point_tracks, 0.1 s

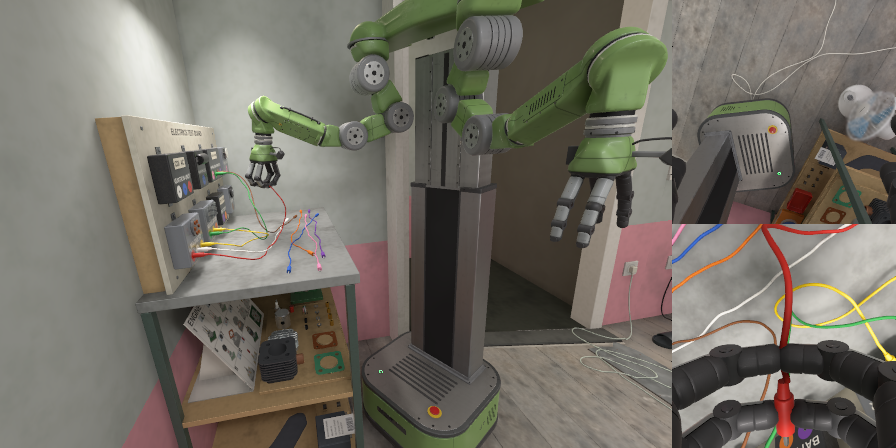R -252 -126 1057, -6 95 32, -54 23 -81, 0, tips 18 -7 130, 18 4 130, -18 10 129, -18 -11 129. L 434 5 513, 7 96 29, -86 20 -47, 126, tips 18 74 147, 18 -74 147, -18 -74 147, -18 74 147. Base. Camera 1199, -7 -96 -28
0: (262.6, 152.1, 1.019)
1: (265.1, 186.7, 1.065)
2: (260.9, 187.5, 1.049)
3: (0.018, -0.007, 0.130)
4: (0.018, 0.004, 0.130)
5: (-0.018, 0.010, 0.129)
6: (-0.018, -0.011, 0.129)
10: (603.1, 154.0, 0.479)
11: (568.7, 235.6, 0.479)
12: (608.6, 217.8, 0.547)
13: (0.018, 0.074, 0.147)
14: (0.018, -0.074, 0.147)
15: (-0.018, -0.074, 0.147)
16: (-0.018, 0.074, 0.147)
base: (0.000, 0.000, 0.000)

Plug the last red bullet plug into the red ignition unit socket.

0: (259.1, 148.6, 0.958)
1: (260.3, 185.4, 1.003)
2: (256.6, 186.3, 0.985)
3: (0.018, 0.011, 0.116)
4: (0.018, -0.022, 0.108)
5: (-0.018, -0.015, 0.110)
6: (-0.018, 0.015, 0.110)
10: (603.3, 153.9, 0.479)
11: (568.8, 235.5, 0.479)
12: (608.7, 217.8, 0.547)
